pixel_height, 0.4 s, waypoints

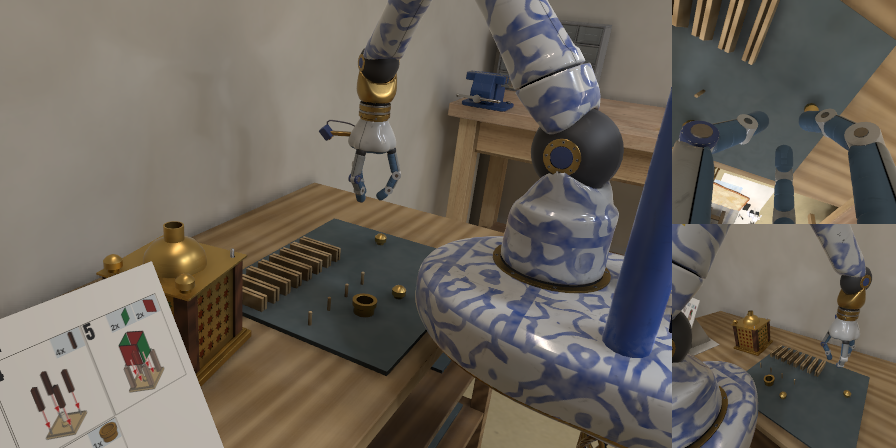R 90 401 1123, 1 100 0, 56 0 83, 33, tips 0 -24 146, 21 12 147, -21 12 146. Base. Camera 542, 2 39 92, 100 -6 0

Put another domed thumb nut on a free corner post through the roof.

R382210086501492501500t500500500i500501500m500500500 B500500500
